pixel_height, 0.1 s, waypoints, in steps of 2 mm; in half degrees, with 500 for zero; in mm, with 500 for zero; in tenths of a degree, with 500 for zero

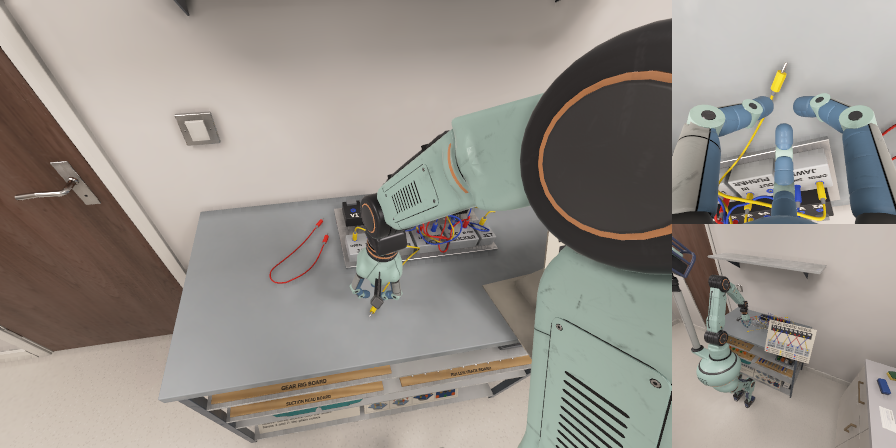R 87 585 335, 0 100 1, -78 0 63, 22, tips 0 -20 146, 16 9 145, -16 9 145. Base. Camera 1523, 0 74 68, 100 0 0

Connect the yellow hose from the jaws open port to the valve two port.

R373297455500487500505t500498501i503501501m497502501 B500500500
